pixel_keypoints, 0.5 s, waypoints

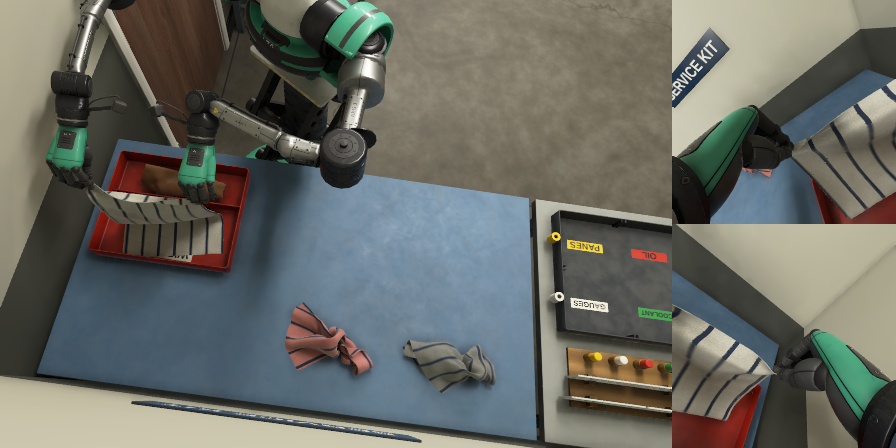R -578 -95 1057, -10 61 79, -10 78 -62, 0, tips 14 47 124, 22 51 126, 4 47 125, -13 47 122, -28 49 109. L -330 -62 1060, -11 61 78, 9 -78 62, 0, tips 13 -44 124, 20 -51 126, 3 -47 125, -13 -47 122, -27 -49 109. Base. Camera 2083, 7 -36 -93

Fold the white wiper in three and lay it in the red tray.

R228357468248416468244424467t503519491i497486494m501494497r500501500l500500500 L350381461358436464356446463t504480491i499514494m502505497r500500500l500500500 B500500500
